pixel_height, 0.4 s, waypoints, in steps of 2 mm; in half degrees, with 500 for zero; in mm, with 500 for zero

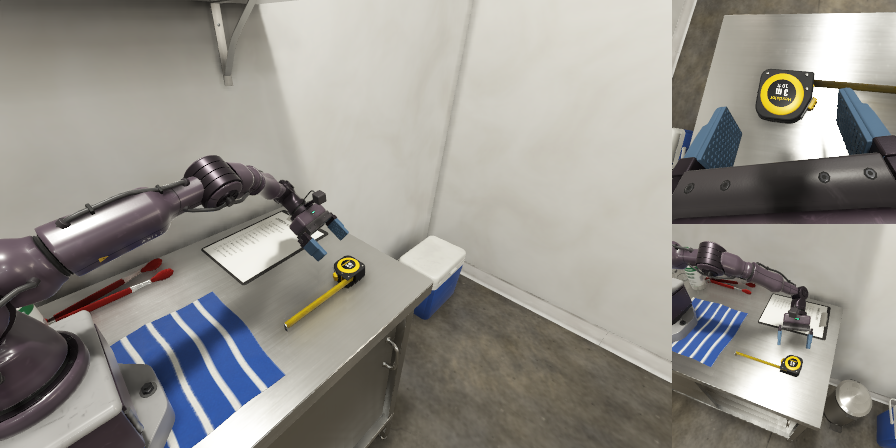R -12 455 622, 69 58 -43, -53 0 -85, 94. Camera 1448, 0 54 84, 100 0 0

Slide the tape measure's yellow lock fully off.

R343265466500502500500
